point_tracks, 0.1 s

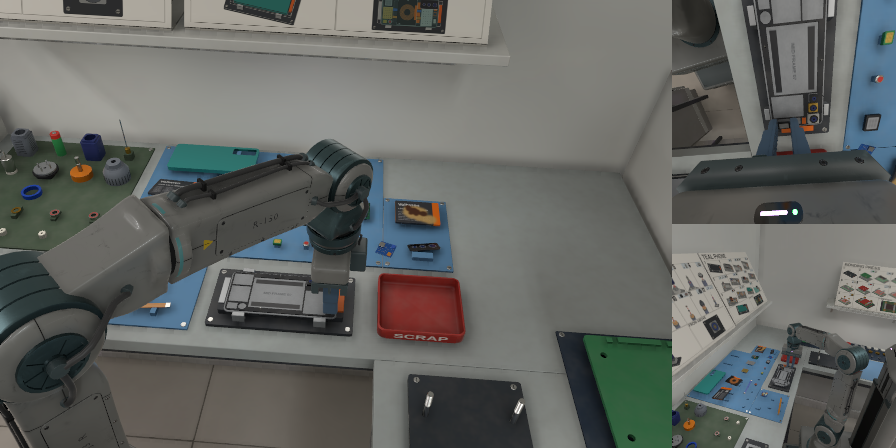R -7 108 816, -3 74 67, 7 -67 74, 17. Base. Camera 666, 3 -74 -67
0: (332.4, 237.9, 0.735)
1: (329.1, 307.8, 0.802)
2: (331.0, 288.0, 0.830)
base: (0.000, 0.000, 0.000)

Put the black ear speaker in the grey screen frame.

0: (332.3, 240.7, 0.738)
1: (329.1, 309.0, 0.807)
2: (330.9, 291.3, 0.831)
